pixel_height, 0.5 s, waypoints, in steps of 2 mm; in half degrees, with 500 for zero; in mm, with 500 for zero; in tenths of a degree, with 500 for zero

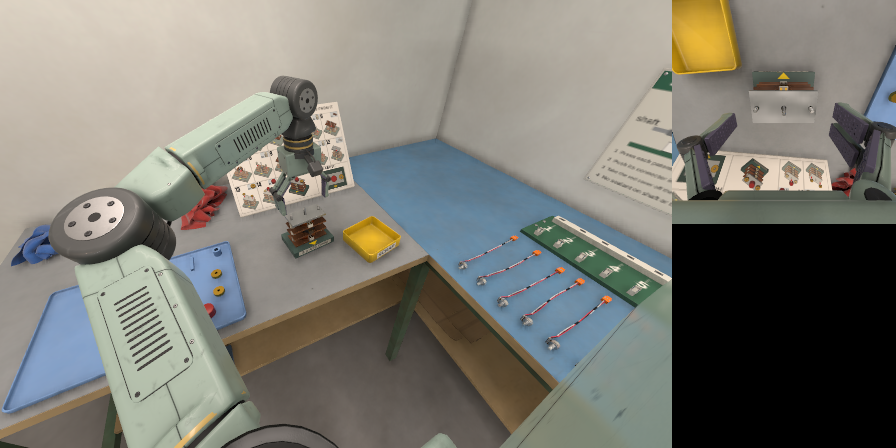R -82 379 526, -1 100 0, -84 -1 -54, 112. Base. Camera 1319, 0 65 76, 100 0 0

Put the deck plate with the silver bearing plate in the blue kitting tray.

R303204464500500500500 B500500500
